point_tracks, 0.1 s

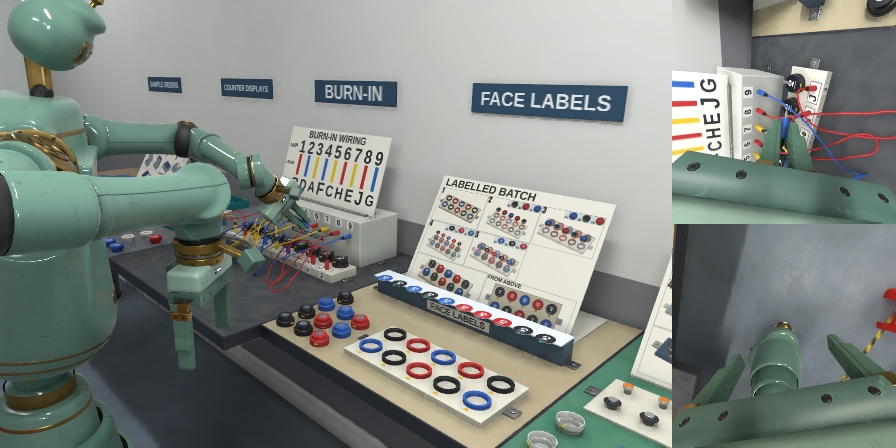R -186 164 780, 0 96 28, -20 27 -94, 110. L -83 -5 1378, 53 54 65, -59 79 -18, 10. Base. Camera 528, -1 -96 -28
0: (199.5, 258.5, 0.747)
1: (222.7, 317.8, 0.842)
2: (184.2, 360.7, 0.719)
10: (273.3, 193.4, 1.300)
11: (298.5, 225.6, 1.375)
12: (305.6, 216.2, 1.380)
base: (0.000, 0.000, 0.000)

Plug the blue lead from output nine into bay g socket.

0: (199.4, 258.3, 0.747)
1: (222.6, 317.7, 0.842)
2: (184.1, 360.5, 0.719)
10: (271.6, 190.1, 1.333)
11: (296.7, 219.3, 1.413)
12: (302.8, 214.9, 1.409)
